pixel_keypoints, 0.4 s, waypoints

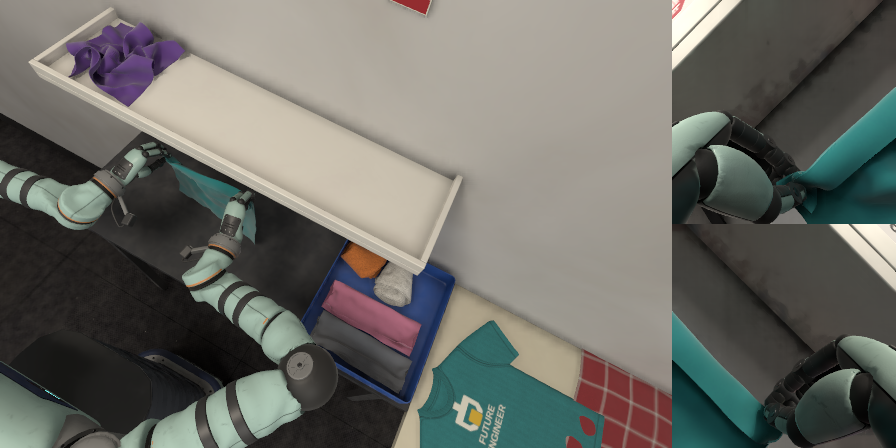R -199 -52 810, 19 -41 89, 29 -85 -45, 0, tips 14 39 101, 17 46 104, 4 46 104. L -398 -154 835, 40 -30 87, -43 77 47, 0, tips 13 -37 103, 18 -48 105, 4 -46 104. Base. Camera 1776, 12 -45 -89

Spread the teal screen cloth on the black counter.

R396477522t501508496i500493497m500497498 L294396521337393520340378516t501490496i499510496m500502499 B500501500
